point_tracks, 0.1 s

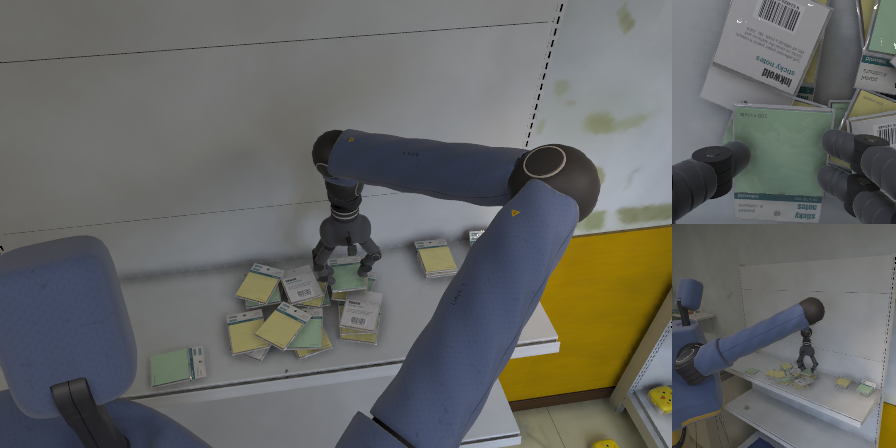R 24 110 1375, 3 74 68, -99 10 -7, 52, tips 0 -37 177, 15 38 178, -15 37 178. Base. Camera 1082, -1 -74 -67
0: (344.5, 232.9, 1.294)
1: (360.9, 268.8, 1.378)
2: (330.1, 272.2, 1.373)
3: (0.000, -0.037, 0.177)
4: (0.015, 0.038, 0.178)
5: (-0.015, 0.037, 0.178)
base: (0.000, 0.000, 0.000)

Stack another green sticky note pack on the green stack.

0: (362.2, 231.0, 1.287)
1: (374.4, 267.6, 1.370)
2: (349.7, 270.2, 1.366)
3: (0.000, -0.028, 0.175)
4: (0.015, 0.032, 0.177)
5: (-0.015, 0.029, 0.177)
